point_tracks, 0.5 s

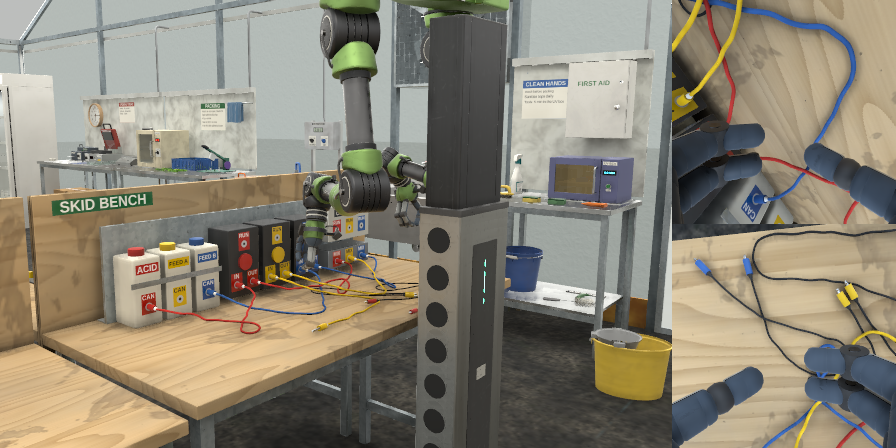R 258 9 2122, 19 98 -2, -65 12 -75, 27, tips 0 -23 129, 12 22 130, -12 21 131. L -96 120 1835, -29 85 44, 19 51 -84, 27, tips 0 22 129, 12 -21 130, -12 -22 130. Base. Camera 546, 0 -99 -16
0: (405.4, 190.3, 2.124)
1: (416.4, 224.7, 2.139)
2: (408.4, 226.4, 2.104)
3: (0.000, -0.023, 0.129)
4: (0.012, 0.022, 0.130)
5: (-0.012, 0.021, 0.131)
10: (312.9, 229.4, 1.781)
11: (302.8, 269.2, 1.815)
12: (300.4, 260.0, 1.854)
13: (0.000, 0.022, 0.129)
14: (0.012, -0.021, 0.130)
15: (-0.012, -0.022, 0.130)
base: (0.000, 0.000, 0.000)

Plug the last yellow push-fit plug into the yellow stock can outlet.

0: (405.4, 190.3, 2.124)
1: (416.5, 224.7, 2.139)
2: (408.4, 226.4, 2.104)
3: (0.000, -0.023, 0.130)
4: (0.012, 0.022, 0.131)
5: (-0.012, 0.022, 0.131)
10: (328.1, 240.6, 1.697)
11: (322.8, 285.1, 1.714)
12: (310.3, 277.9, 1.740)
14: (0.012, -0.021, 0.131)
